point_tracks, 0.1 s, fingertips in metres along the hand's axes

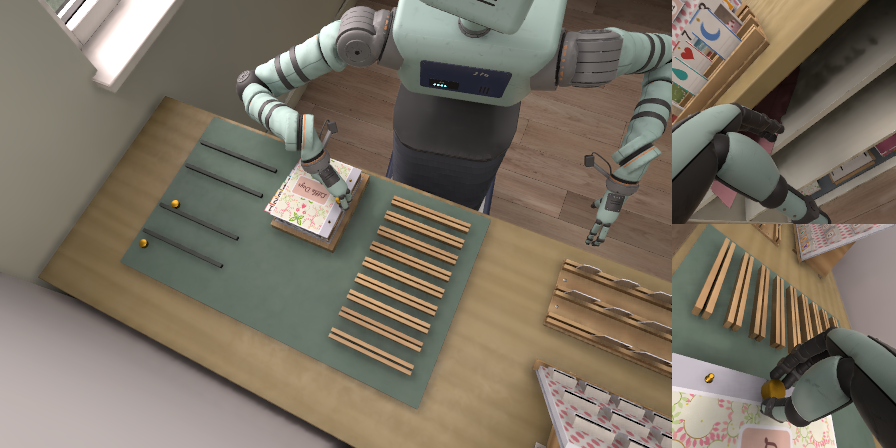R 10 -61 1084, 11 37 92, 58 73 -36, 19, tips 11 23 105, 18 54 106, 3 55 105. L 635 -1 1135, 10 37 92, 26 -91 33, 81, tips 13 10 103, 18 -89 104, 3 -90 105. Base. Camera 1832, -10 -37 -92
0: (333.8, 173.2, 0.974)
1: (334.5, 191.2, 1.091)
2: (344.1, 202.9, 1.077)
3 thumb: (0.011, 0.023, 0.105)
4 index: (0.018, 0.054, 0.106)
5 middle: (0.003, 0.055, 0.105)
10: (613.9, 202.7, 1.024)
11: (593.1, 204.3, 1.152)
12: (590.0, 241.2, 1.118)
13 thumb: (0.013, 0.010, 0.103)
14 index: (0.018, -0.089, 0.104)
15 middle: (0.003, -0.090, 0.105)
base: (0.000, 0.000, 0.000)

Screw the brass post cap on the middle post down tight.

0: (333.9, 173.2, 0.974)
1: (333.8, 190.4, 1.092)
2: (344.9, 203.8, 1.076)
3 thumb: (0.011, 0.019, 0.105)
4 index: (0.018, 0.058, 0.106)
5 middle: (0.003, 0.059, 0.105)
10: (613.9, 202.7, 1.024)
11: (593.2, 204.4, 1.152)
12: (590.0, 241.2, 1.118)
